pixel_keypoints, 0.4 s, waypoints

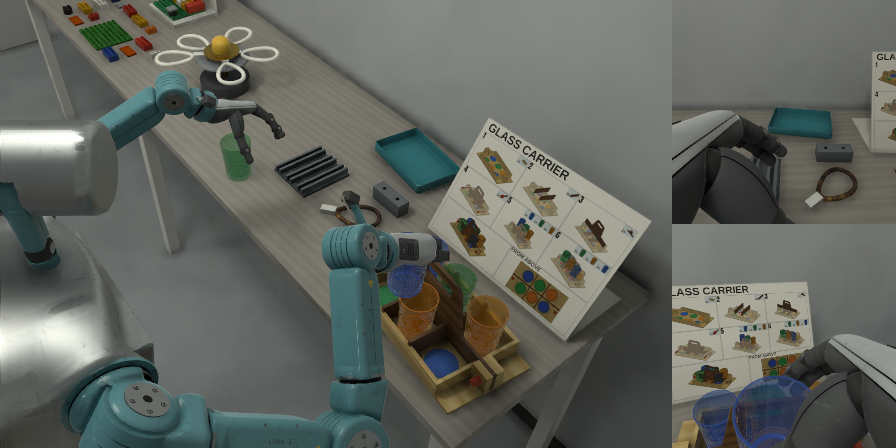R 128 49 1145, 0 14 99, 100 0 0, 70, tips 15 5 125, 21 90 126, 4 90 125. L -155 -171 1399, 53 79 29, -54 59 -60, 91, tips 15 6 124, 21 -99 126, 4 -100 125. Base. Camera 1086, 1 -72 -70

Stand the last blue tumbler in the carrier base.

R611590492584592495626601489t501513500i500492500m501496500 L396310500413400501442363499t500500500i500499500m500500500
